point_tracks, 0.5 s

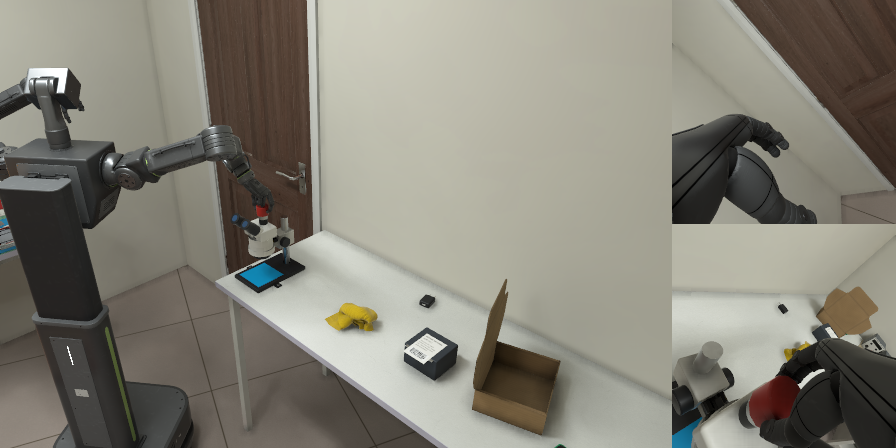R -265 -56 1948, 0 88 48, 93 18 -33, 36, tips 11 13 104, 20 61 105, 5 62 105, -9 36 47, -18 35 43. L -1016 -427 2092, 11 68 73, -28 72 -63, 64, tips 12 -1 105, 20 -78 105, 5 -78 106, -8 -33 55, -18 -33 49. Base. Camera 1156, 0 -88 -47
0: (260.0, 177.0, 1.891)
1: (255.2, 206.1, 1.958)
2: (268.9, 208.8, 1.939)
3: (0.011, 0.013, 0.104)
4: (0.020, 0.061, 0.105)
5: (0.005, 0.062, 0.105)
6: (-0.009, 0.036, 0.047)
7: (-0.018, 0.035, 0.043)
10: (59.1, 86.9, 2.005)
11: (67.6, 119.9, 2.065)
12: (80.3, 107.0, 2.118)
13: (0.012, -0.001, 0.105)
14: (0.020, -0.078, 0.105)
15: (0.005, -0.078, 0.106)
16: (-0.008, -0.033, 0.055)
17: (-0.018, -0.033, 0.049)
base: (0.000, 0.000, 0.000)

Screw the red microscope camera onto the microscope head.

0: (259.8, 177.2, 1.892)
1: (261.5, 205.3, 1.966)
2: (261.9, 210.3, 1.929)
3: (0.016, 0.040, 0.097)
4: (0.018, 0.048, 0.102)
5: (0.004, 0.050, 0.101)
7: (-0.018, 0.034, 0.044)
10: (59.0, 86.9, 2.005)
11: (67.6, 120.0, 2.065)
12: (80.3, 107.1, 2.119)
14: (0.020, -0.077, 0.105)
17: (-0.017, -0.033, 0.049)
